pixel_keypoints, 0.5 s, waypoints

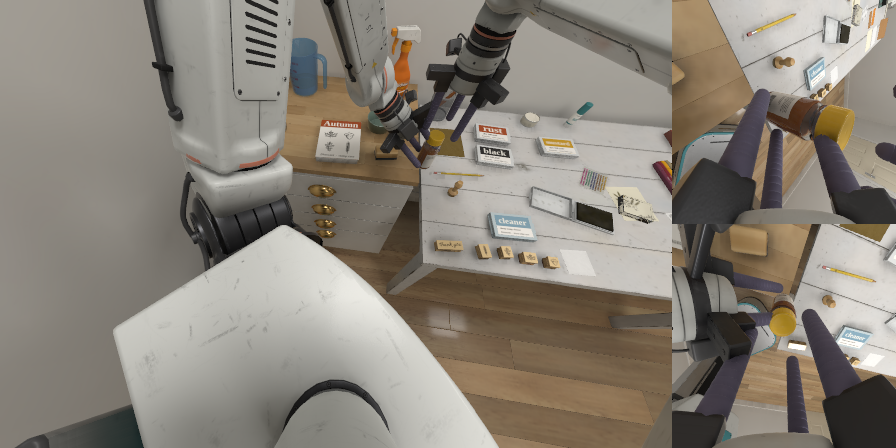R 249 -226 516, 0 44 90, 56 -74 37, 62. L 236 -189 603, 69 45 57, 69 -17 -70, 50. Camera 568, 0 -44 -90

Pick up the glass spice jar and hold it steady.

R635270499599368500613337499 L564347497597389506577400488
